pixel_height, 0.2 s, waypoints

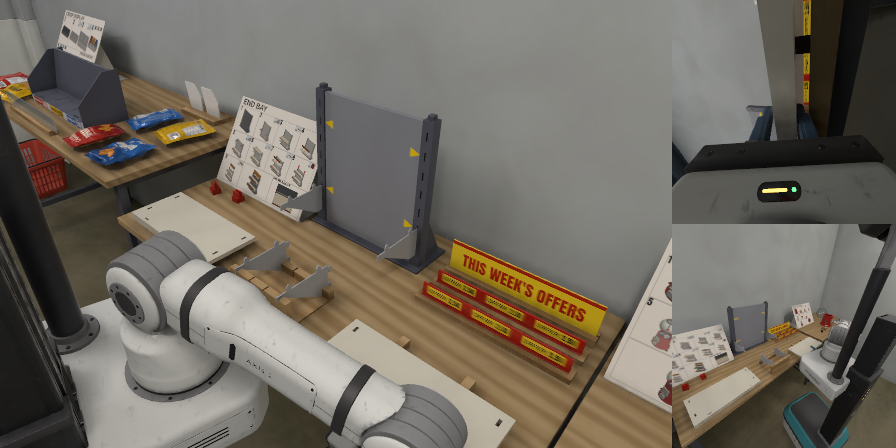R 89 777 582, 66 -26 70, 18 97 19, 32. Base. Camera 810, 0 54 84, 100 0 0

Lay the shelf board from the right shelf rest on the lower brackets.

R384405033500500500500 B500500500
